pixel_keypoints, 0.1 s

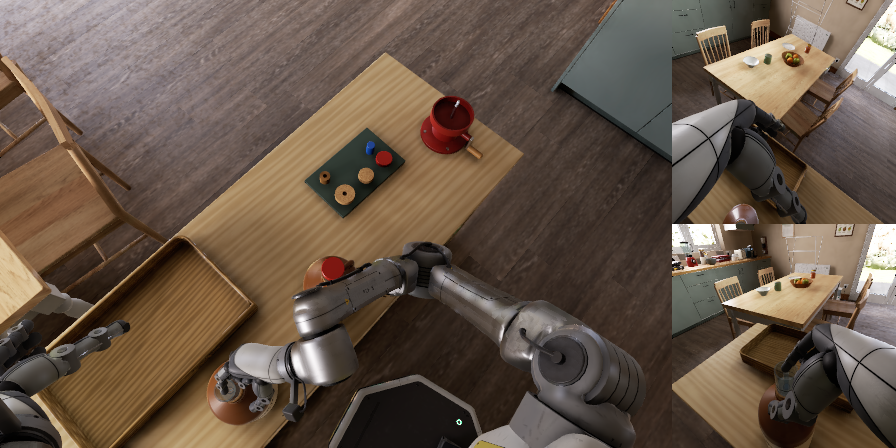R -174 312 785, -31 76 57, -87 -47 15, 28, tips 14 20 134, 17 81 136, 7 47 80, -11 43 71. L -298 119 486, 16 -42 89, 96 -16 -25, 104, tips 9 10 133, 25 -112 135, 7 -113 135, -11 -113 131. Camera 1135, 2 -36 -93

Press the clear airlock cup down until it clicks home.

R417699501414767501392746501t500501500m500500500r500500500 L141788500279649500191665500
